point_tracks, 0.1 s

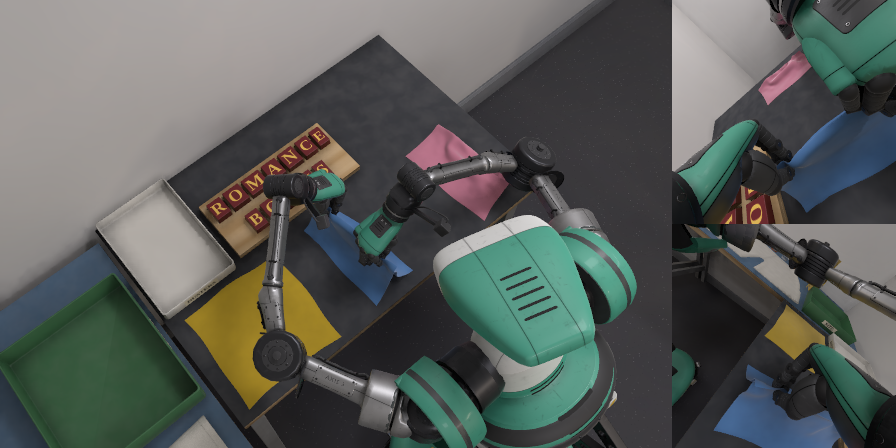R 89 77 1550, 1 47 88, -77 56 -29, 0, tips 16 34 123, 23 47 125, 7 50 123, -10 43 56, -22 42 51. L -11 -31 1610, 1 47 88, -78 56 -29, 0, tips 15 -35 123, 24 -46 124, 6 -45 124, -10 -43 56, -22 -42 51. Base. Camera 1520, -4 -44 -90
0: (378.6, 233.2, 1.444)
1: (379.6, 256.0, 1.553)
2: (372.7, 261.3, 1.547)
3: (0.016, 0.034, 0.123)
4: (0.023, 0.047, 0.125)
5: (0.007, 0.050, 0.123)
6: (-0.010, 0.043, 0.056)
7: (-0.022, 0.042, 0.051)
10: (329.1, 181.5, 1.504)
11: (326.6, 211.5, 1.607)
12: (333.6, 206.6, 1.613)
13: (0.015, -0.035, 0.123)
14: (0.024, -0.046, 0.124)
15: (0.006, -0.045, 0.124)
16: (-0.010, -0.043, 0.056)
17: (-0.022, -0.042, 0.051)
base: (0.000, 0.000, 0.000)

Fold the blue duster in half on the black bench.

0: (377.8, 230.2, 1.425)
1: (377.0, 254.8, 1.532)
2: (369.9, 260.0, 1.526)
3: (0.017, 0.052, 0.117)
4: (0.020, 0.037, 0.121)
5: (0.006, 0.045, 0.121)
6: (-0.011, 0.043, 0.056)
10: (327.8, 178.2, 1.486)
11: (323.4, 209.8, 1.587)
12: (330.4, 205.0, 1.594)
13: (0.017, -0.054, 0.117)
14: (0.020, -0.037, 0.120)
15: (0.005, -0.039, 0.120)
